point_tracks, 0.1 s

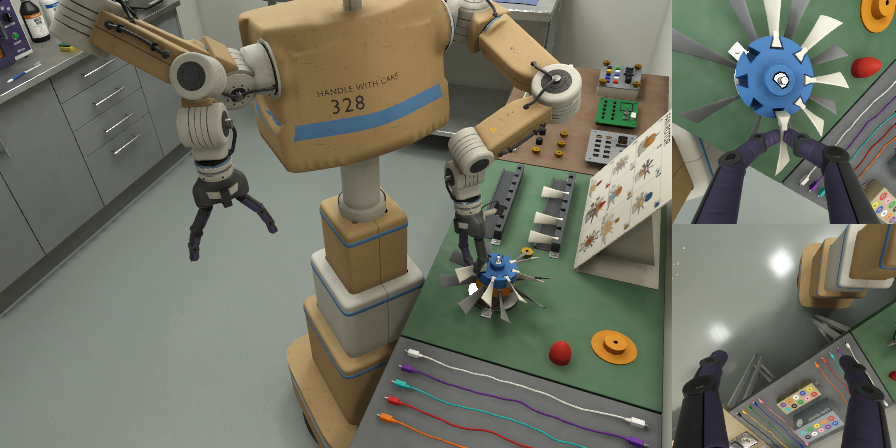R -184 29 1002, 8 77 64, 90 -33 28, 126, tips 0 -74 146, 0 74 147. L 319 98 1277, 20 88 43, 34 35 -87, 0, tips 0 6 145, 0 -9 146. Base. Camera 1809, -8 -77 -63
0: (218.9, 184.9, 0.926)
1: (193.4, 252.8, 0.982)
2: (270.8, 225.7, 1.023)
3: (0.000, -0.074, 0.146)
4: (0.000, 0.074, 0.147)
10: (468.7, 219.6, 1.226)
11: (476.3, 267.6, 1.269)
12: (471.4, 264.0, 1.286)
13: (0.000, 0.006, 0.145)
14: (0.000, -0.009, 0.146)
base: (0.000, 0.000, 0.000)

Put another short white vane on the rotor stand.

0: (219.4, 184.6, 0.926)
1: (193.8, 252.5, 0.982)
2: (271.2, 225.5, 1.023)
10: (468.9, 220.9, 1.229)
11: (476.5, 268.8, 1.272)
12: (471.6, 265.2, 1.289)
13: (0.000, -0.017, 0.131)
14: (0.000, 0.025, 0.124)
